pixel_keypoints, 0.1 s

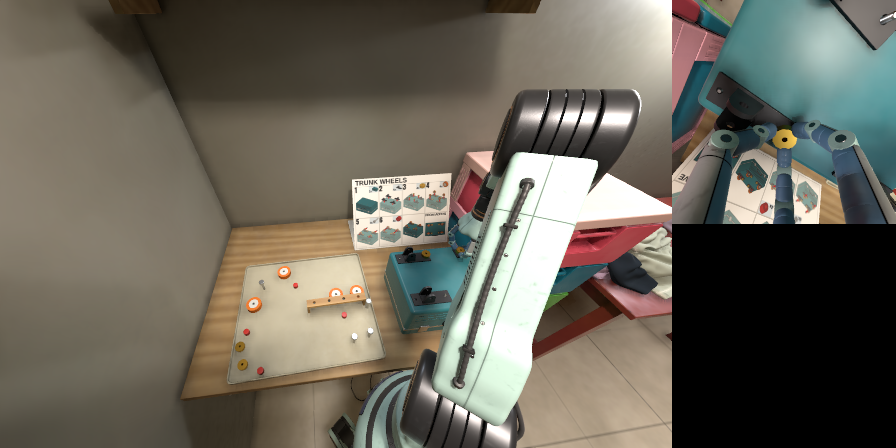R 416 85 742, 0 72 69, -97 17 -18, 21, tips 0 -18 147, 16 9 146, -17 10 146. Base. Camera 757, 0 -72 -69

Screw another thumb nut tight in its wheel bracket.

R639497499628538492619536506t500514494i486492492m515490492 B500500500
